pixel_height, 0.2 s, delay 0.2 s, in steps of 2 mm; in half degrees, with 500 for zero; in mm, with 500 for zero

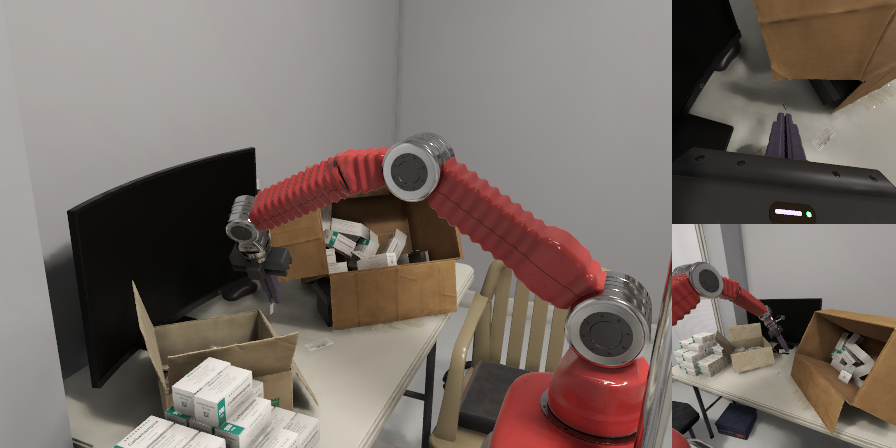R -144 649 1352, 15 87 46, 95 -1 -30, 2. Camera 1490, 0 32 95, 100 0 0

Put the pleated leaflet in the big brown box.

R277292426501500498499
